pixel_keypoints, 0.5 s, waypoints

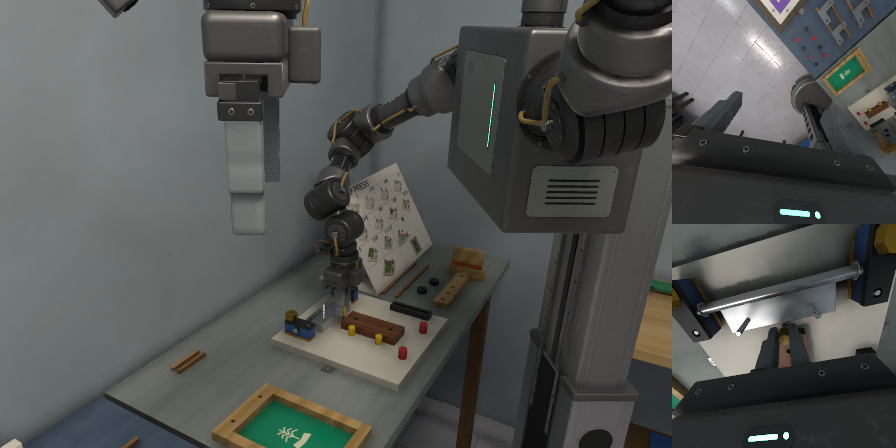R 15 205 1287, -2 93 35, 50 -30 81, 15. L -57 -27 394, -2 93 36, -2 -36 93, 110. Base. Camera 703, 2 -93 -36

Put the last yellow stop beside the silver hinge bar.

R506561501503630506507625496 L417186500 B500500500
